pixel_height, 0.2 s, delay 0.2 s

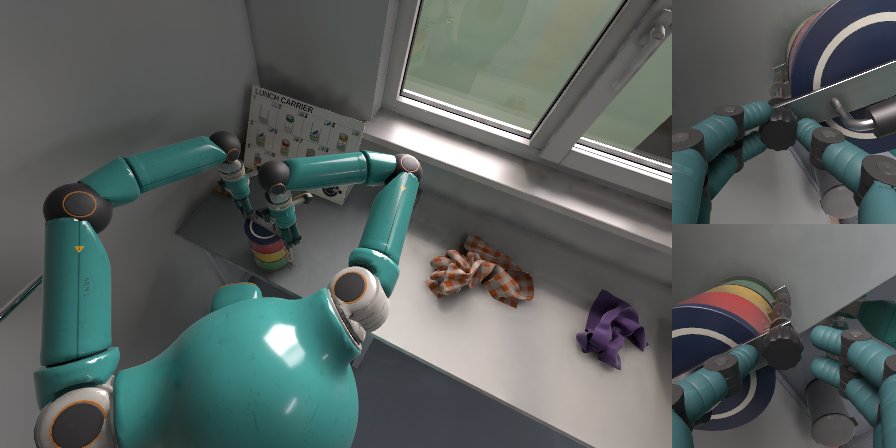R -109 787 462, 1 100 0, 53 0 -85, 34, tips 0 -26 145, 12 25 147, -12 26 146. L -229 788 545, 1 100 0, 52 -1 -86, 16, tips 0 16 147, 12 -16 149, -12 -18 149. Base. Camera 997, 3 85 53, 100 -4 0

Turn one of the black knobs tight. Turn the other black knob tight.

R285232210500500500478t500513500i500488500m500489501 L244206209500500500485t500472485i500510497m500514495 B500500500
